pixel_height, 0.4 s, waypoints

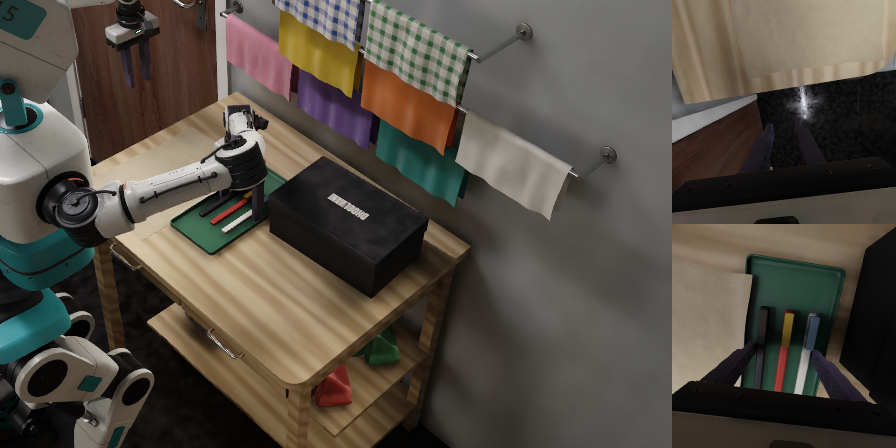R -134 1464 1564, 0 100 0, 74 0 -67, 104. L -423 1342 1887, 1 100 0, -70 0 -72, 38. Base. Camera 1480, 5 70 72, 100 -7 0

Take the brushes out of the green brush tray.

R240202016500500500484 L137077138 B500500500
